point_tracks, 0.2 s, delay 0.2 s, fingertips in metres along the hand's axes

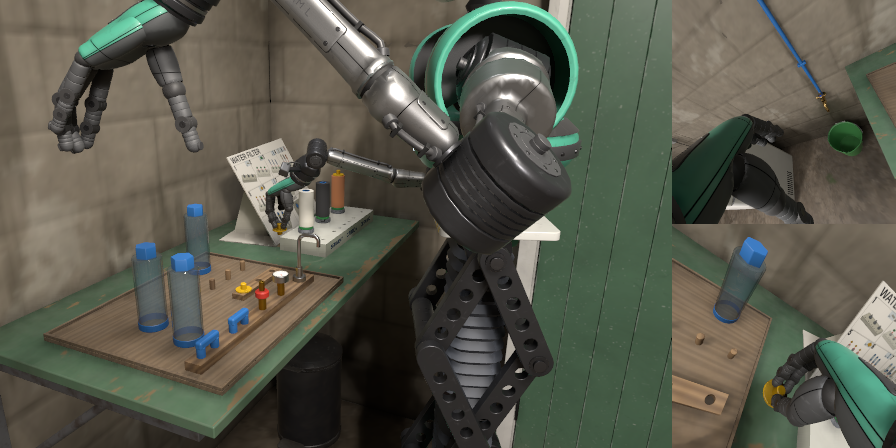R -147 -2 1367, -2 95 30, -83 -19 52, 6, tips 15 36 124, 24 57 125, 6 57 125, -10 41 57, -21 41 52. L -204 -87 534, -1 95 30, 100 3 -7, 96, tips 15 12 123, 21 -106 124, 4 -106 125, -13 -107 122, -28 -104 102. Base. Camera 542, 1 -95 -30
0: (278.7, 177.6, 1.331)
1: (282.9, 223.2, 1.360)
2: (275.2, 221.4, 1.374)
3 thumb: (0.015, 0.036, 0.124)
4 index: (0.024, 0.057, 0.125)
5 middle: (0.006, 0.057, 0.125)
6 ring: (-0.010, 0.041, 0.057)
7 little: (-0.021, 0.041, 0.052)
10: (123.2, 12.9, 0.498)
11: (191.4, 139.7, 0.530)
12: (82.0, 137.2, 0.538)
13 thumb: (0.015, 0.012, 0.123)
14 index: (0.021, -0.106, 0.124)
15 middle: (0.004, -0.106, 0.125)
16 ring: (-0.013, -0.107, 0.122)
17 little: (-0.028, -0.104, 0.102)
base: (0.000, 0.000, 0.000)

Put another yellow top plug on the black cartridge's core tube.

0: (292.0, 154.3, 1.400)
1: (295.0, 198.0, 1.431)
2: (289.3, 196.8, 1.442)
3 thumb: (0.015, 0.043, 0.122)
4 index: (0.023, 0.053, 0.124)
5 middle: (0.006, 0.054, 0.123)
6 ring: (-0.010, 0.042, 0.057)
7 little: (-0.021, 0.042, 0.052)
10: (123.0, 13.1, 0.498)
11: (191.2, 139.8, 0.530)
12: (81.8, 137.3, 0.538)
